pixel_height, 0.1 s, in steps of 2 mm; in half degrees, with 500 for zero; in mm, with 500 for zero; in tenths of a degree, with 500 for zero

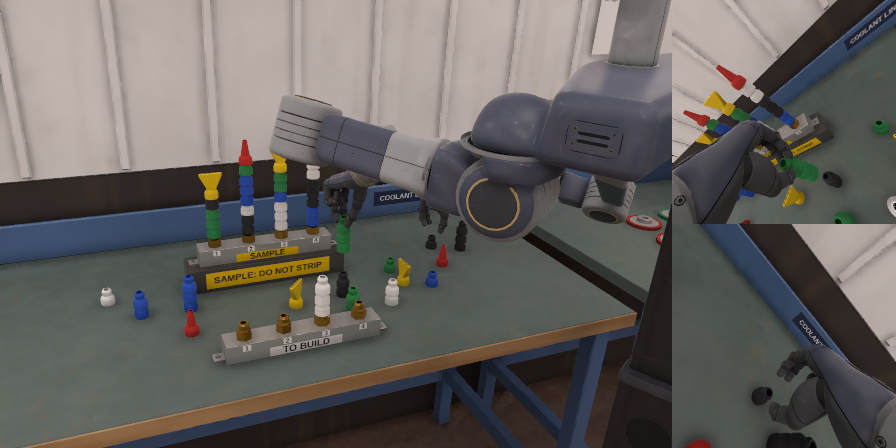R 278 638 1476, 4 99 13, -54 -8 84, 38, tips 15 20 124, 24 73 125, 7 74 125, -10 40 66, -21 39 60. L 30 510 1202, -14 99 3, 52 10 -85, 12, tips 15 -34 124, 23 -61 125, 7 -62 125, -10 -41 56, -22 -41 51. Base. Camera 1555, 1 40 92, 100 -2 0

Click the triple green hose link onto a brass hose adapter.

R433223459500500500499t500500500i500500500m500500500r500500500l500500500 L325224525499490499488t502481493i498509497m499511495r500498499l500500500 B500500500
